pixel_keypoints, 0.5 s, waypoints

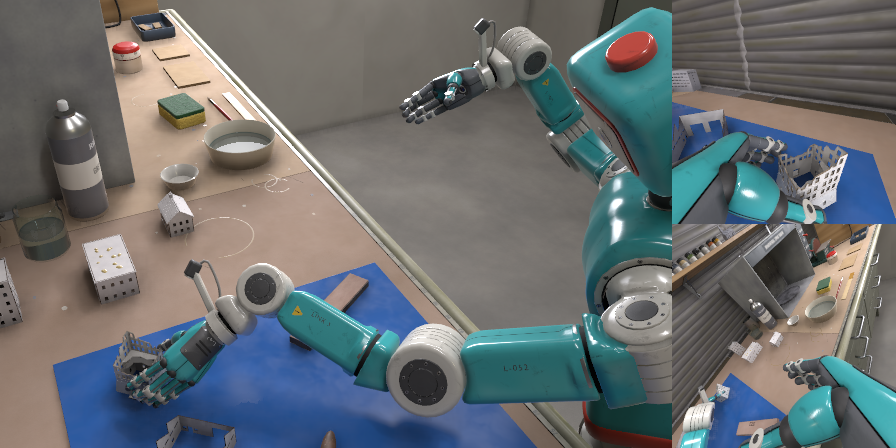R 125 -166 944, -59 59 -55, -68 1 74, 63, tips 10 -8 81, 14 69 82, 3 70 83, -8 70 80, -19 69 68. L -216 166 790, -76 37 54, 29 -55 78, 57, tips 10 1 83, 14 -65 84, 3 -66 83, -8 -65 80, -19 -66 69. Camera 1515, 0 -82 -58

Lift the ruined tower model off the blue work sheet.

R630261500612314500566327500 L377675509321694496298741521t500487499i500514499m500514500r500514500l500513503
